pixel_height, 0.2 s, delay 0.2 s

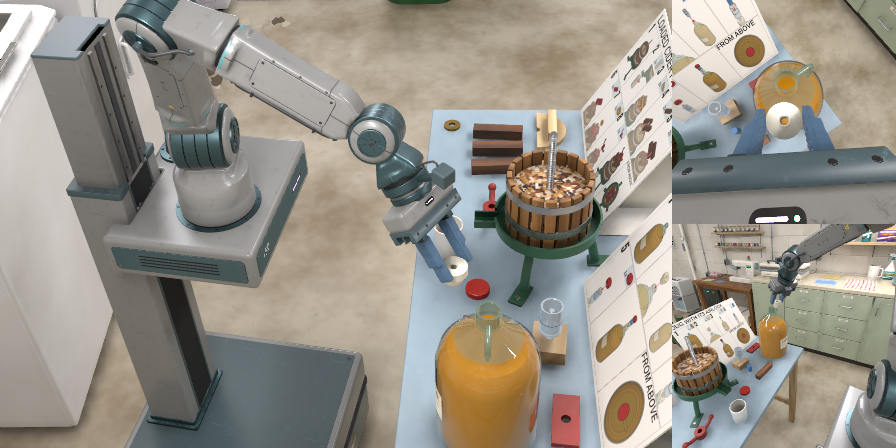R 80 955 965, 43 83 -35, -63 0 -78, 40. Camera 1296, -6 66 74, 100 9 0

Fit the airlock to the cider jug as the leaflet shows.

R455266340499501500460
